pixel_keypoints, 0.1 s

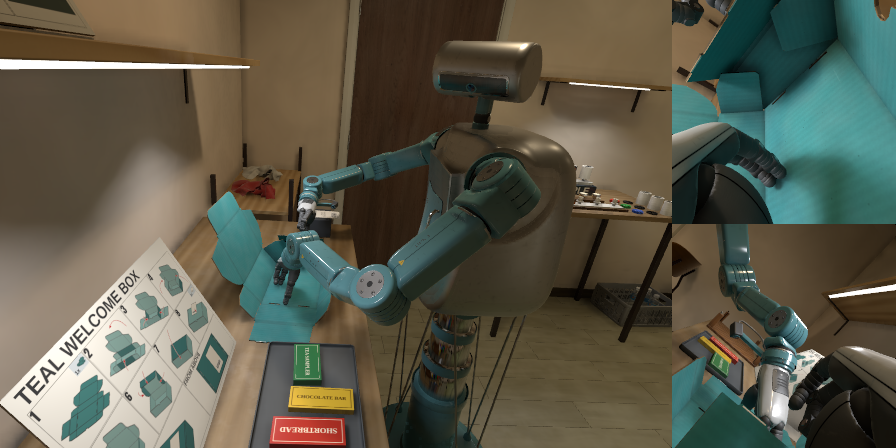R -99 43 1175, -14 97 -21, -7 -23 -97, 28, tips 16 17 106, 16 78 108, 6 44 74. L -151 189 1091, -27 91 32, 32 40 -86, 84, tips 13 5 124, 18 -94 125, 4 -95 125. Base. Camera 611, 7 -92 -38

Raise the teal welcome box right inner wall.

R473452512469508527466506520t499499500i500499500m500500500 L456547499450616502444589496t503497500i502499501m500501500 B500500500
